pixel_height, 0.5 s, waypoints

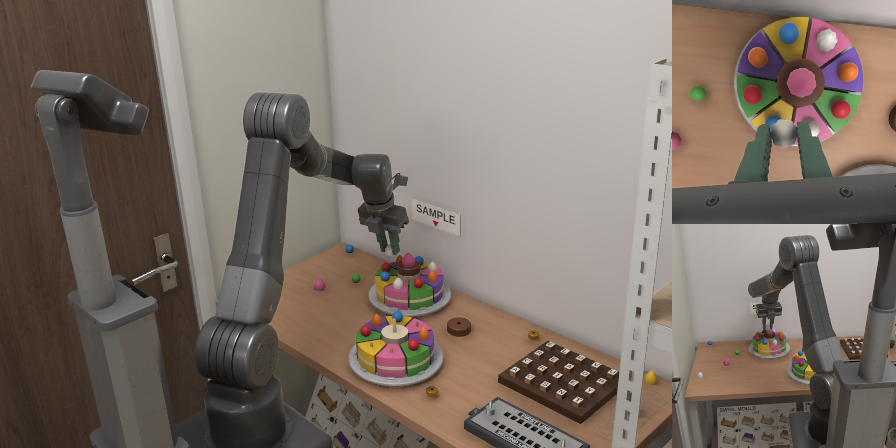R 75 842 1696, 15 97 20, 80 0 -60, 23. Base. Camera 999, -3 41 91, 100 7 0

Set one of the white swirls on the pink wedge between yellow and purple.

R411283155499485500477
